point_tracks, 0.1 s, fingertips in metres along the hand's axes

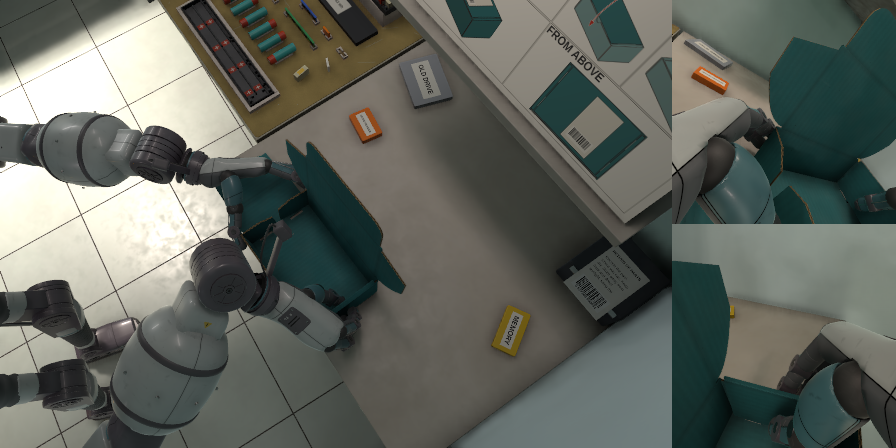R 12 148 898, 41 1 91, 58 77 -27, 9, tips 22 43 152, 30 71 154, 6 72 154. L -104 -9 960, 56 83 5, -82 56 -13, 119, tips 22 25 145, 30 -141 147, 6 -142 148. Base. Camera 934, -6 -33 -94
0: (310.9, 319.9, 0.788)
1: (337.2, 302.0, 0.902)
2: (347.0, 315.5, 0.894)
3 thumb: (0.022, 0.043, 0.152)
4 index: (0.030, 0.071, 0.154)
5 middle: (0.006, 0.072, 0.154)
10: (241.6, 164.1, 0.954)
11: (247.1, 239.6, 0.951)
12: (309.7, 197.3, 0.969)
13 thumb: (0.022, 0.025, 0.145)
14 index: (0.030, -0.141, 0.147)
15 middle: (0.006, -0.142, 0.148)
base: (0.000, 0.000, 0.000)

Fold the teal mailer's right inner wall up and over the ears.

0: (311.5, 320.4, 0.788)
1: (338.2, 303.2, 0.901)
2: (346.3, 314.3, 0.895)
3 thumb: (0.023, 0.048, 0.151)
4 index: (0.030, 0.069, 0.153)
5 middle: (0.006, 0.070, 0.154)
10: (241.7, 164.1, 0.955)
11: (246.9, 239.6, 0.951)
12: (309.7, 197.6, 0.970)
14 index: (0.030, -0.141, 0.146)
